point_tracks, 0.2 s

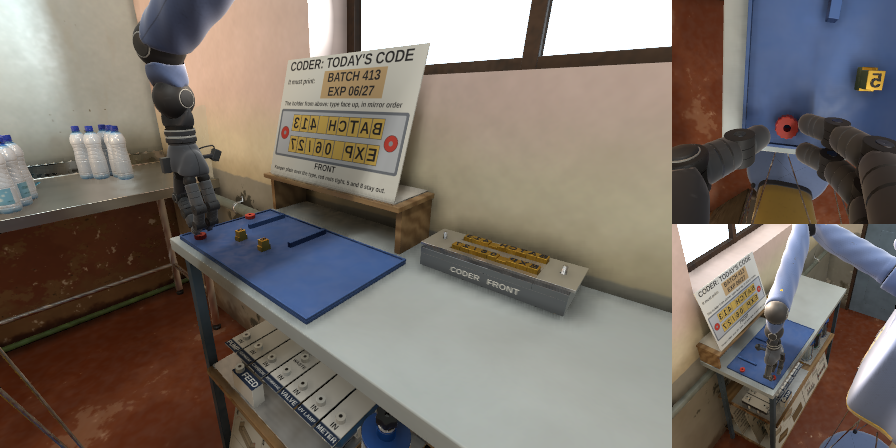R -318 -5 766, 2 93 38, 75 24 -62, 25, tips 0 -25 176, 15 23 178, -15 23 178. Base. Camera 320, -2 -93 -36
0: (186.1, 168.8, 0.721)
1: (190.8, 218.5, 0.780)
2: (200.6, 223.1, 0.752)
3: (0.000, -0.025, 0.176)
4: (0.015, 0.023, 0.178)
5: (-0.015, 0.023, 0.178)
base: (0.000, 0.000, 0.000)

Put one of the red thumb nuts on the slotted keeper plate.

0: (188.6, 174.5, 0.727)
1: (192.8, 223.6, 0.785)
2: (202.5, 228.3, 0.757)
